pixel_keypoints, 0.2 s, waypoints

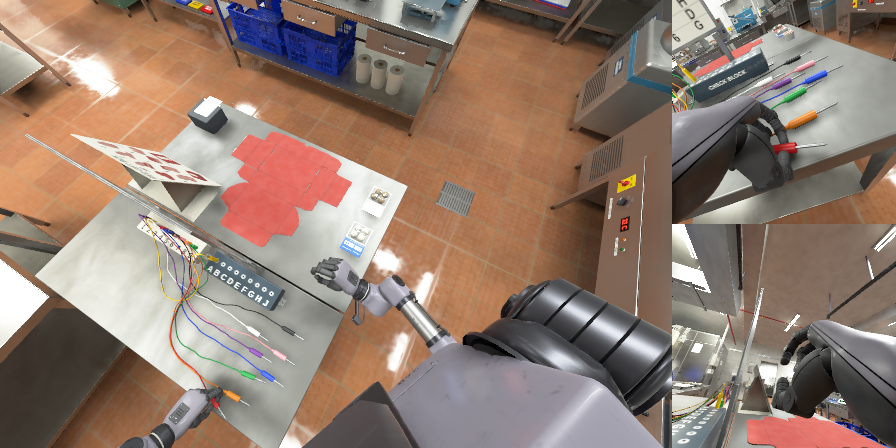R -70 149 678, -93 -13 35, -16 -72 -68, 8, tips 15 30 108, 22 63 109, 5 43 74, -11 40 66, -27 38 60. L -377 559 707, 21 43 88, -39 86 -32, 1, tips 15 -34 108, 22 -56 109, 5 -44 63, -12 -42 56, -28 -39 51. Base. Head -34 69. Camera 861, 0 -36 -93

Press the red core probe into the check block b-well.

R514584500477576504475567495t500500500i500500500m500500500r500501500l500501499 L350778507380763508381757504t502491496i499508495m500498499r500500500l500499499 B500500500
